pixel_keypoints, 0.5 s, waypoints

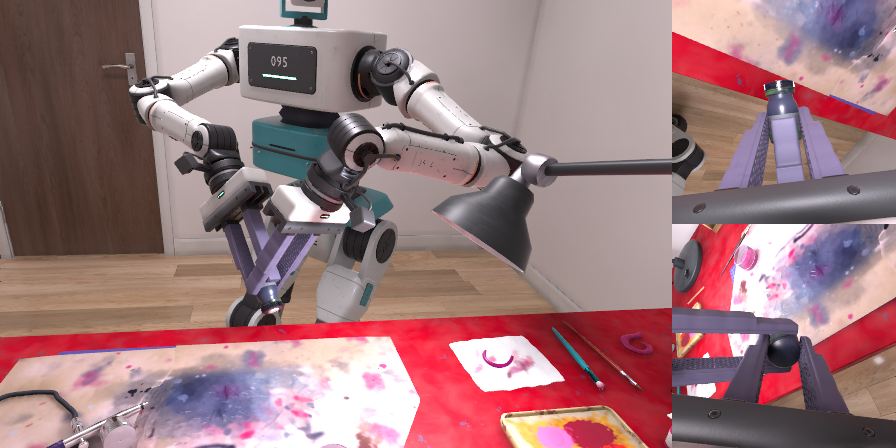R -114 86 707, 37 87 -32, -70 48 53, 32. L -109 90 704, -52 77 38, -61 -3 -79, 33. Camera 454, 5 -92 -38

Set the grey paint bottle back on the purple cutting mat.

R403481500434573503418590496 L467496500424587519433585482
